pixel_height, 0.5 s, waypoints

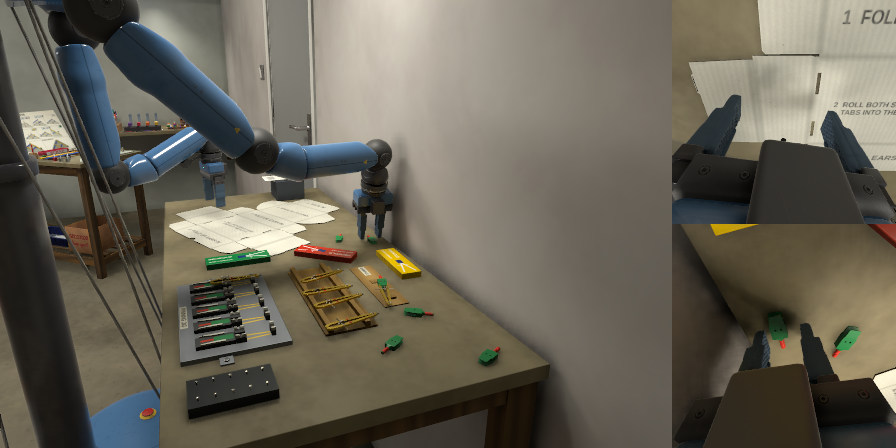R 85 414 1181, -6 98 19, -96 0 -28, 38. L -395 383 1435, 0 100 0, 55 0 -84, 94. Base. Camera 441, 0 31 95, 100 2 0

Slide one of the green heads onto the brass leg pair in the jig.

R369234018500500500474 B500500500
